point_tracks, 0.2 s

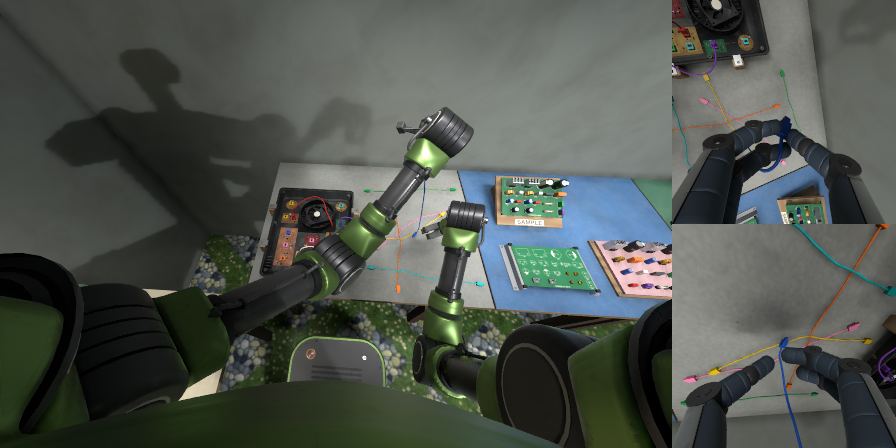R 327 30 796, -22 27 94, -94 19 -28, 14, tips 0 -19 141, 12 6 136, -12 19 138. L 225 -197 693, -6 19 98, 35 -91 20, 0, tips 0 10 146, 12 -11 144, -12 1 138. Base. Camera 802, 0 -52 -85
0: (456.6, 222.2, 0.683)
1: (435.7, 230.9, 0.801)
2: (427.3, 232.9, 0.791)
3: (0.000, -0.019, 0.141)
4: (0.012, 0.006, 0.136)
5: (-0.012, 0.019, 0.138)
10: (429.8, 133.1, 0.576)
11: (412.1, 153.3, 0.695)
12: (410.2, 159.1, 0.691)
13: (0.000, 0.010, 0.146)
14: (0.012, -0.011, 0.144)
15: (-0.012, 0.001, 0.138)
base: (0.000, 0.000, 0.000)

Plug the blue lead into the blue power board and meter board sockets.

0: (450.0, 216.5, 0.694)
1: (429.7, 226.1, 0.811)
2: (421.0, 229.2, 0.798)
3: (0.000, -0.023, 0.144)
4: (0.012, 0.005, 0.137)
5: (-0.012, 0.021, 0.140)
10: (418.3, 126.9, 0.585)
11: (402.9, 147.9, 0.704)
12: (401.0, 153.6, 0.700)
13: (0.000, -0.010, 0.137)
14: (0.012, 0.011, 0.132)
15: (-0.012, 0.005, 0.136)
